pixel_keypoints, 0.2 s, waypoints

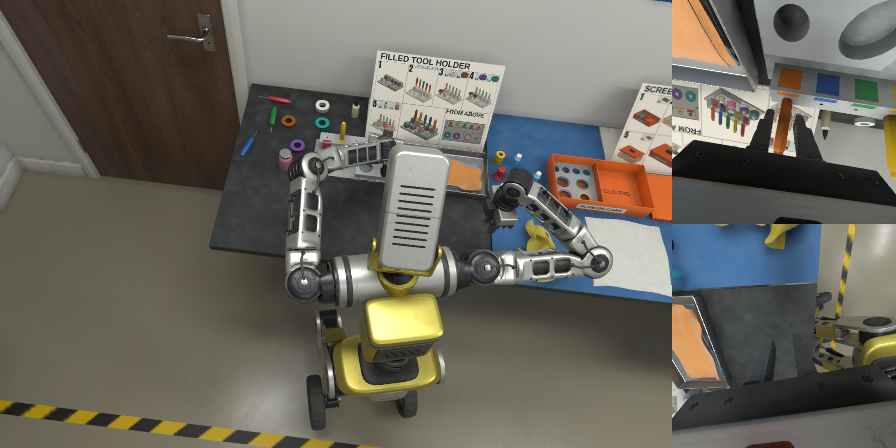R 437 2 1418, -6 49 87, 7 87 -49, 25. L 169 -280 1669, 14 -29 95, -97 -24 6, 28. Base. Camera 1387, 6 -49 -87

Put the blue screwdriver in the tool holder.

L548382492 B500500500
